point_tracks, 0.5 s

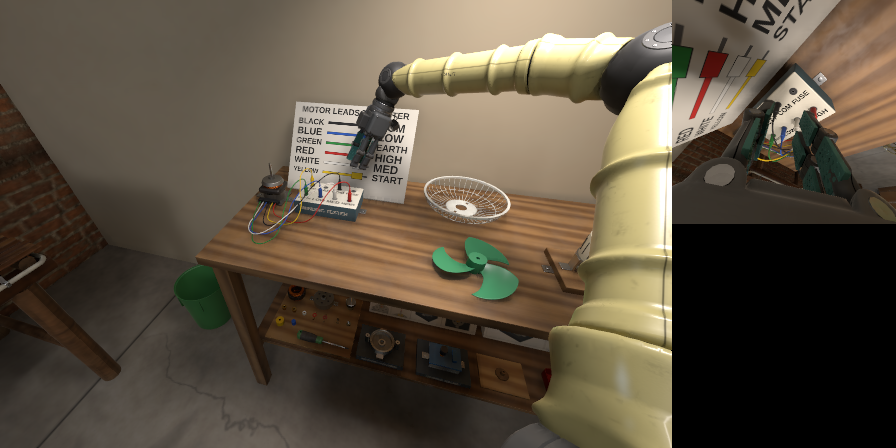R 67 -198 838, -38 76 52, 19 62 -76, 36. Head -21 37. Camera 509, 0 -80 -61
0: (374.9, 120.4, 0.775)
1: (354.7, 154.2, 0.859)
2: (359.3, 162.2, 0.816)
head: (-0.375, 0.651)

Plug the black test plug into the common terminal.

0: (395.5, 119.5, 0.673)
1: (367.0, 153.2, 0.763)
2: (366.6, 161.9, 0.720)
head: (-0.373, 0.651)
